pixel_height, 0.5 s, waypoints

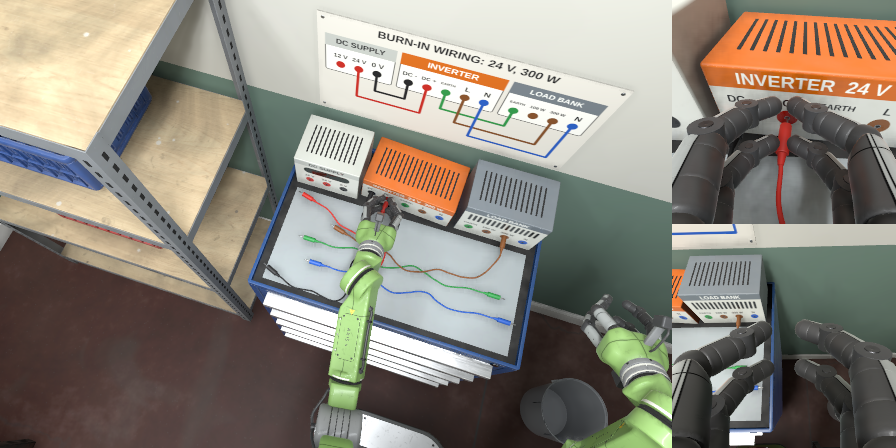R 497 823 153, 23 65 73, 95 0 -30, 18, tips 18 -17 146, 18 17 147, -18 17 146, -18 -17 147. L 133 1082 467, 27 38 88, 96 0 -29, 3, tips 19 9 146, 18 -10 146, -18 -11 147, -18 11 147. Base. Camera 1141, 1 93 36, 100 -1 0

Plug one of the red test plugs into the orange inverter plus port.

R612311318500500500501t500500500i500500500m500500501r500500501 L385203059508500497519t500511500i500491500m500505494r500493492 B500500500
